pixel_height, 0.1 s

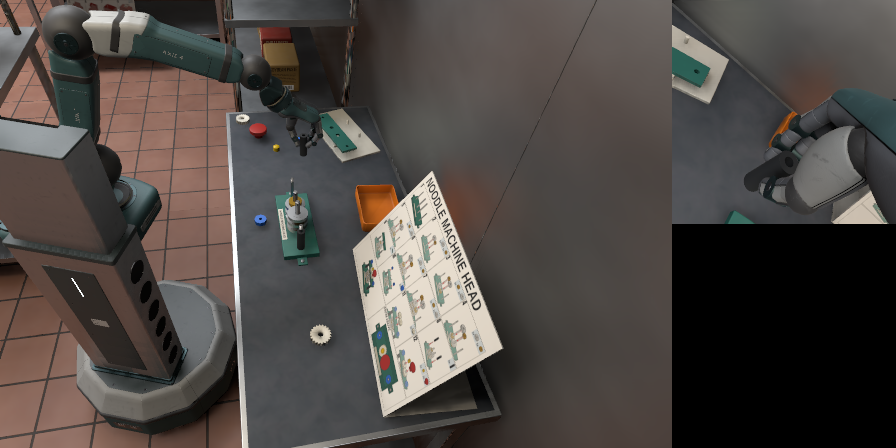R -35 714 947, 1 100 0, 99 -1 15, 11, tips 15 32 124, 25 59 126, 6 58 124. Base. Camera 883, 5 73 68, 100 -7 0

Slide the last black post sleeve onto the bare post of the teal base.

R295150174499510501489t502509498i498493498m500497499 B500500500
